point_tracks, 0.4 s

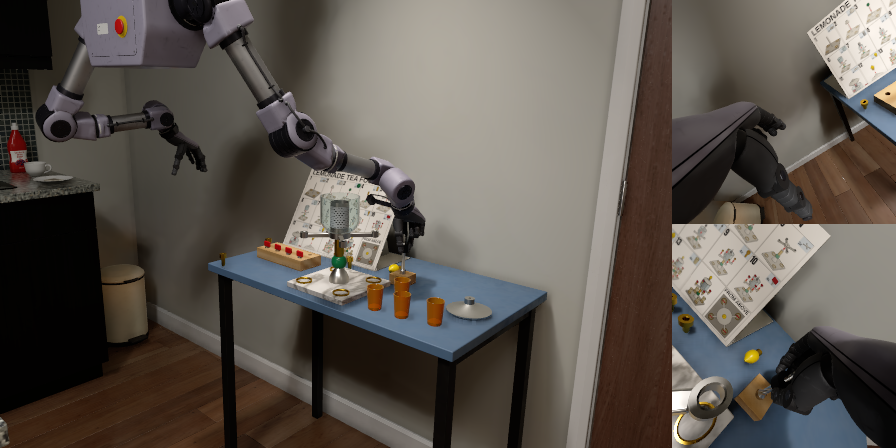R 194 66 1625, -1 97 24, 45 -21 87, 19, tips 15 30 124, 22 64 125, 5 64 125, -11 40 63, -27 38 57. L -505 -185 1940, -1 97 24, -65 17 -74, 96, tips 15 12 123, 26 -105 124, 5 -106 125, -16 -106 122, -40 -102 103. Base. Camera 562, 1 -97 -24
0: (404.0, 205.0, 1.596)
1: (399.9, 247.5, 1.608)
2: (404.6, 244.2, 1.642)
3: (0.015, 0.030, 0.124)
4: (0.022, 0.064, 0.125)
5: (0.005, 0.064, 0.125)
6: (-0.011, 0.040, 0.063)
7: (-0.027, 0.038, 0.057)
10: (186.5, 133.9, 1.912)
11: (173.7, 170.9, 1.898)
12: (202.2, 167.4, 1.983)
13: (0.015, 0.012, 0.123)
14: (0.026, -0.105, 0.124)
15: (0.005, -0.106, 0.125)
16: (-0.016, -0.106, 0.122)
17: (-0.040, -0.102, 0.103)
base: (0.000, 0.000, 0.000)

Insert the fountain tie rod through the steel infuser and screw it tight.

0: (405.1, 186.5, 1.583)
1: (401.8, 228.8, 1.601)
2: (404.8, 227.0, 1.622)
3: (0.018, 0.055, 0.115)
4: (0.021, 0.051, 0.121)
5: (0.005, 0.053, 0.120)
6: (-0.011, 0.040, 0.059)
7: (-0.027, 0.038, 0.055)
